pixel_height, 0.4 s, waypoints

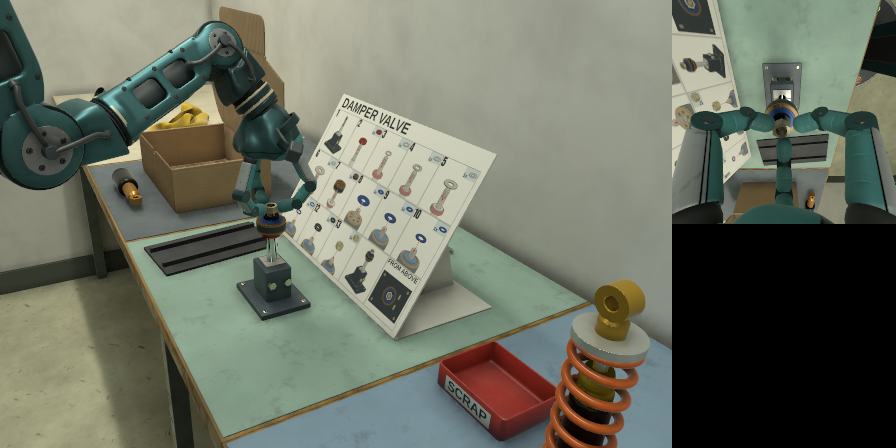R -91 347 784, 0 100 0, -100 0 2, 24, tips 0 -21 136, 18 10 136, -18 10 136. Base. Camera 501, 1 42 91, 100 -3 0

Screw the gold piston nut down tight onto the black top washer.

R269210154500490499492t500504499i496498499m504498498 B500500500
